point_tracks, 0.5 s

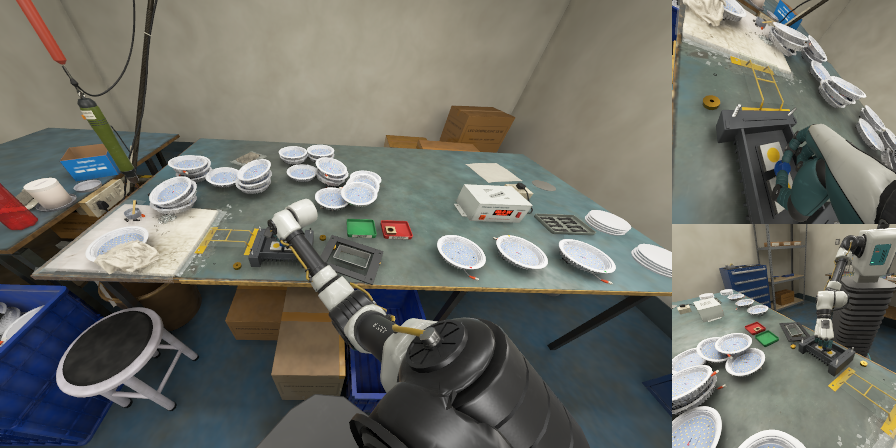R -191 72 813, -5 75 66, -70 -49 51, 4, tips 18 33 106, 20 59 108, 6 45 63, -10 43 56, -22 42 51. Base. Head -45 38. Camera 643, 5 -75 -66
0: (278.5, 217.5, 0.734)
1: (284.2, 244.6, 0.807)
2: (280.4, 241.1, 0.819)
3: (0.018, 0.033, 0.106)
4: (0.020, 0.059, 0.108)
5: (0.006, 0.045, 0.063)
6: (-0.010, 0.043, 0.056)
7: (-0.022, 0.042, 0.051)
base: (0.000, 0.000, 0.000)
head: (-0.784, 0.662)

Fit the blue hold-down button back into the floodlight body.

0: (278.9, 219.7, 0.740)
1: (284.2, 246.2, 0.814)
2: (281.0, 243.2, 0.824)
3: (0.020, 0.043, 0.101)
4: (0.021, 0.049, 0.102)
6: (-0.010, 0.042, 0.056)
7: (-0.021, 0.041, 0.052)
